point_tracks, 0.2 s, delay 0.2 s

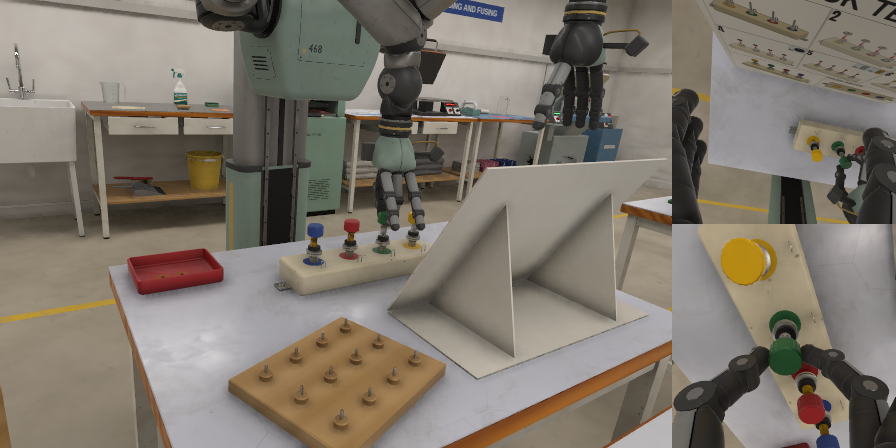R 94 -20 885, -7 95 31, 25 32 -92, 22, tips 0 -20 146, 23 104 128, 0 20 147, -23 104 128. L 376 -174 783, -7 95 31, -76 15 -63, 126, tips 0 76 145, 23 -74 147, 0 -74 147, -23 -74 147. Base. Camera 357, 7 -95 -30
0: (391.7, 148.9, 0.848)
1: (381.0, 209.4, 0.904)
2: (388.8, 216.0, 0.866)
3: (0.000, -0.020, 0.146)
4: (0.023, 0.104, 0.128)
5: (0.000, 0.020, 0.147)
6: (-0.023, 0.104, 0.128)
10: (577.6, 41.3, 0.746)
11: (539.8, 118.6, 0.737)
12: (579.9, 118.1, 0.829)
13: (0.000, 0.076, 0.145)
14: (0.023, -0.074, 0.147)
15: (0.000, -0.074, 0.147)
16: (-0.023, -0.074, 0.147)
base: (0.000, 0.000, 0.000)

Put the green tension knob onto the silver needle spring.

0: (391.4, 150.9, 0.850)
1: (382.2, 212.3, 0.899)
2: (387.2, 216.6, 0.874)
3: (0.000, -0.011, 0.143)
4: (0.023, 0.104, 0.129)
5: (0.000, 0.006, 0.142)
6: (-0.023, 0.104, 0.129)
10: (577.4, 41.3, 0.746)
11: (539.7, 118.6, 0.737)
12: (579.9, 118.1, 0.829)
